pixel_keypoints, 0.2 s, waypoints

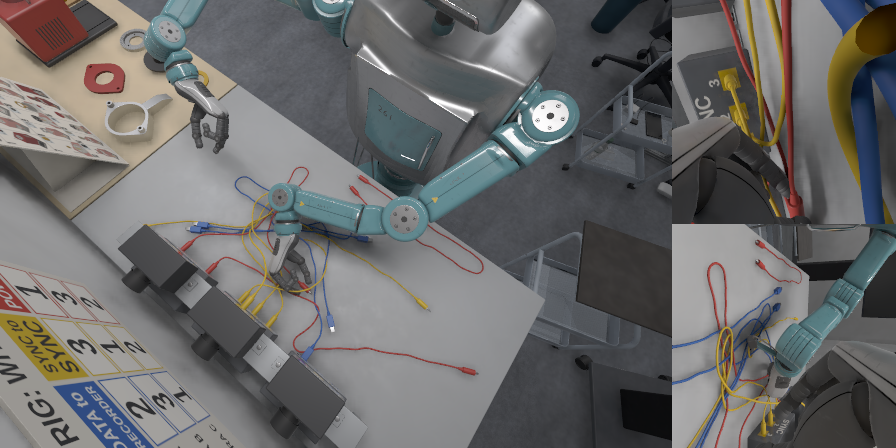R -299 -184 745, -25 87 42, 95 31 -8, 14, tips 15 26 125, 15 67 125, 6 44 74. L -86 153 795, 57 76 31, 71 -65 29, 11, tips 15 -29 124, 15 -65 126, 6 -44 74. Base. Camera 809, 4 -37 -93

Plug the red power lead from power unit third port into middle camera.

R376301500366379499378384500t500500500i500500500m500500500 L435539499469586498462596500t500499500i500500500m500500500 B500500500
